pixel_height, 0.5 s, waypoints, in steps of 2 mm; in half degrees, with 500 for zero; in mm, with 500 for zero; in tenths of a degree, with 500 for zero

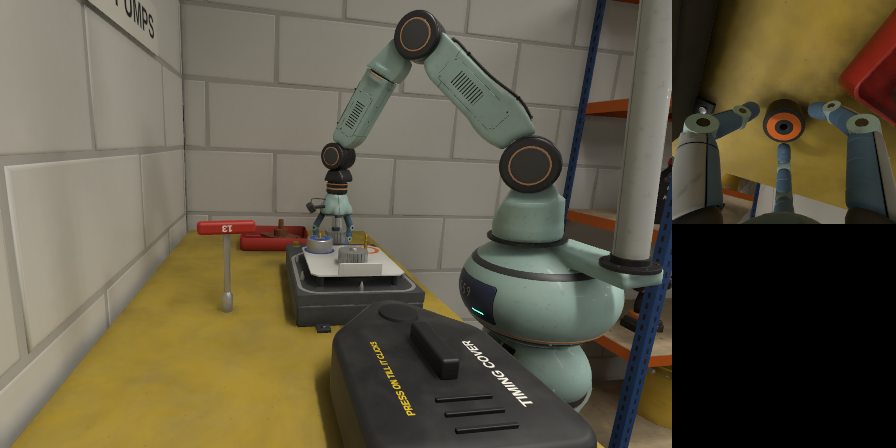R 9 281 1051, 0 100 0, -19 0 98, 63, tips 0 -40 147, 34 20 146, -34 20 146. Base. Camera 1161, 1 21 98, 100 -5 0

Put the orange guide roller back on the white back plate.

R333247434500500500488t500509500i493496500m507495500 B500500500
